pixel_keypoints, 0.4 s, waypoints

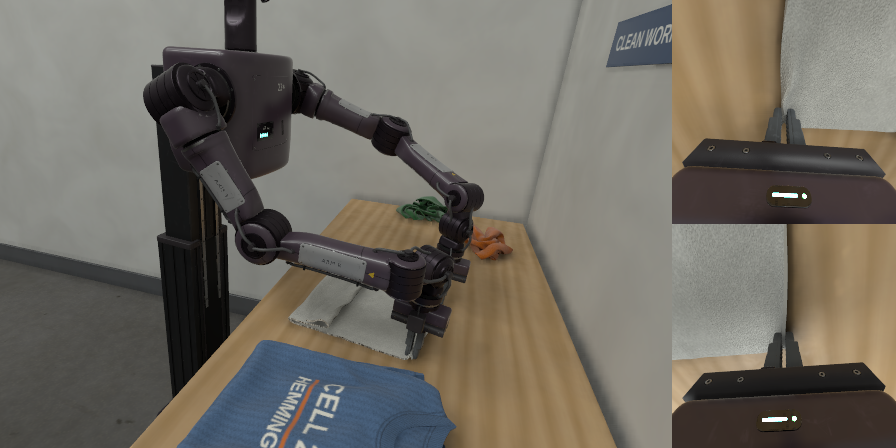R 165 273 880, -11 92 38, 88 27 -39, 5. L 275 198 1095, -11 92 37, -92 -24 32, 7. Base. Camera 1372, 7 -93 -36

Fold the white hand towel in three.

R586619501571687499578691502 L610550502595607503608613500 B500500500
